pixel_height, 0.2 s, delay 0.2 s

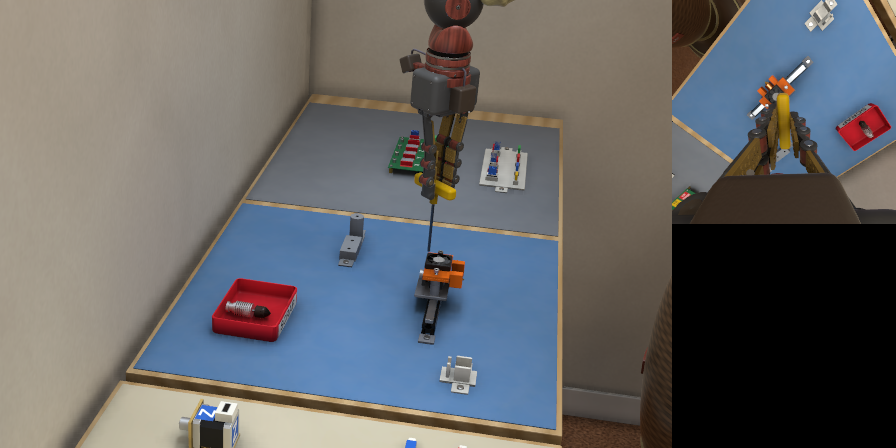R 176 634 1490, -1 100 0, -78 -1 -62, 14. Camera 844, 2 43 90, 100 -4 0

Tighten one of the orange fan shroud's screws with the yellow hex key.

R442198197499425500486
